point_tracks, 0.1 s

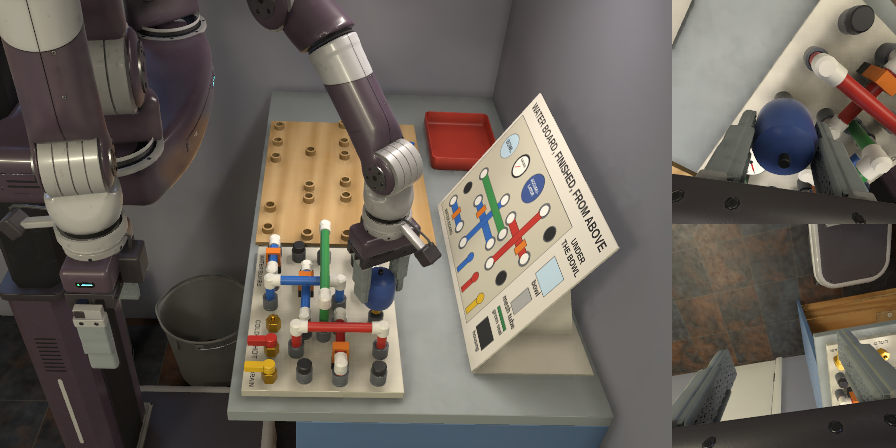R -253 113 767, -4 77 63, -1 -63 77, 94. L 66 96 1033, -4 77 64, -89 27 -37, 51. Base. Camera 828, 4 -77 -63
0: (94.9, 242.3, 0.691)
1: (101.7, 360.6, 0.723)
2: (126.4, 286.1, 0.811)
10: (384.5, 225.9, 0.956)
11: (357.6, 292.0, 1.020)
12: (397.3, 278.2, 1.046)
base: (0.000, 0.000, 0.000)

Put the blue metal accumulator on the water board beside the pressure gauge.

0: (95.0, 242.0, 0.691)
1: (101.8, 360.2, 0.723)
2: (126.5, 285.8, 0.811)
10: (384.7, 228.1, 0.960)
11: (360.8, 292.8, 1.026)
12: (394.9, 281.0, 1.048)
